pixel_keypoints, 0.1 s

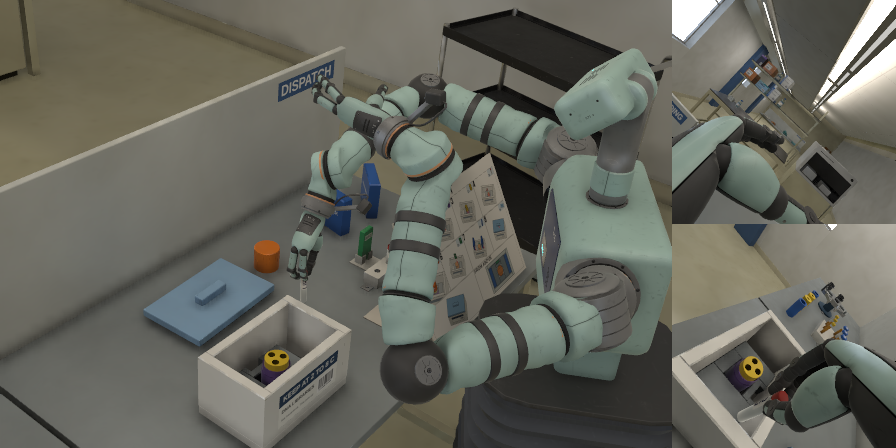R -58 93 1616, -6 84 54, -52 44 -74, 5, tips 13 30 104, 18 48 105, 3 49 105. L 24 -212 1311, -8 -61 79, 98 9 17, 81, tips 13 10 103, 18 -89 104, 3 -89 105. Base. Camera 2036, 7 -84 -54

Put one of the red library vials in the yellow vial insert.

R459503477459580477453587479t501506498i499497499m500498499 L523354500546299500483287500 B500500500
